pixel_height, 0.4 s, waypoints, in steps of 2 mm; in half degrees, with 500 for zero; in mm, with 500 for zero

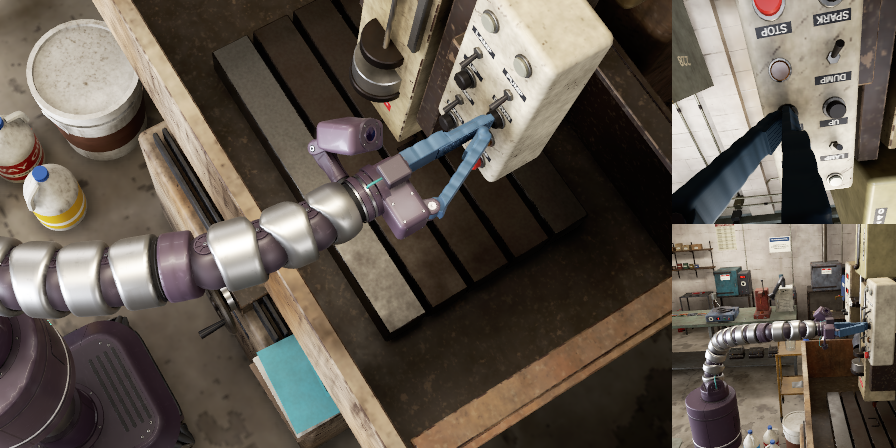R 269 1201 538, 85 0 52, -52 1 85, 0. Camera 2820, 5 95 31, 100 -5 0

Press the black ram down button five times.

R479131810500500500500
